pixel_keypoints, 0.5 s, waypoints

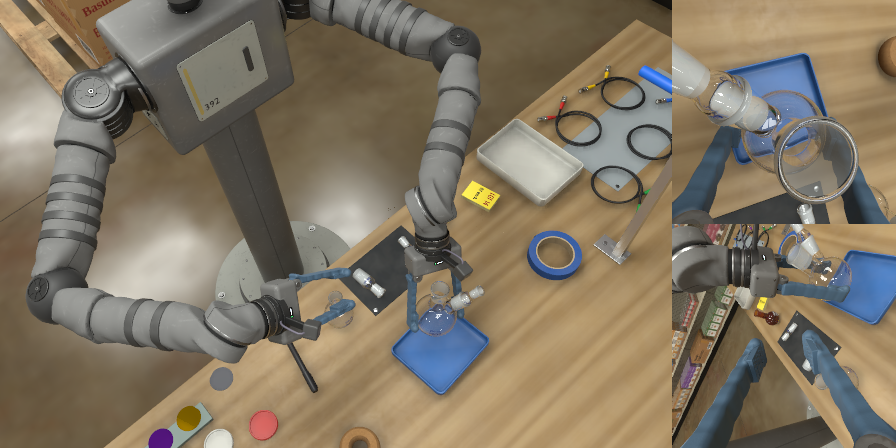R 11 117 1085, 71 -18 67, 13 98 12, 42. L 198 182 1204, 11 87 48, -95 24 -21, 82. Camera 1235, -10 -52 -85

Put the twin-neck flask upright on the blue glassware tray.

R426643476480600484479652480 L600601500586680508626657502
